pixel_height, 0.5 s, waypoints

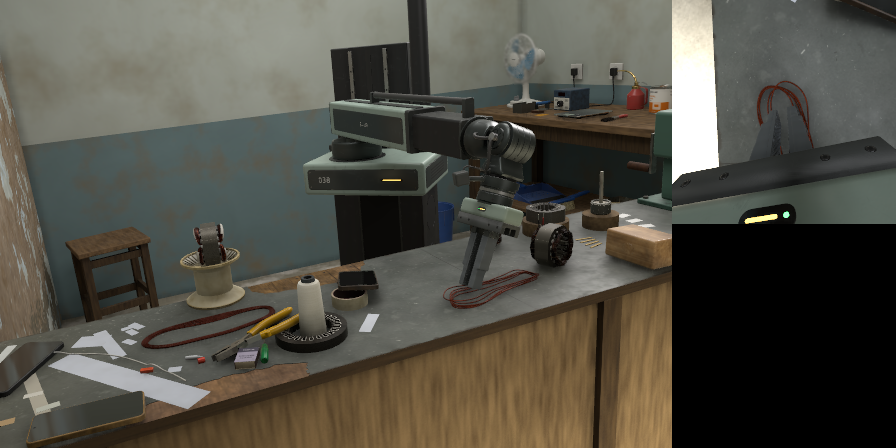R 209 422 1027, -35 92 -20, -51 0 86, 12. Camera 454, -2 28 96, 100 9 0

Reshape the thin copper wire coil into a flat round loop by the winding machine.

R470287018510501483488
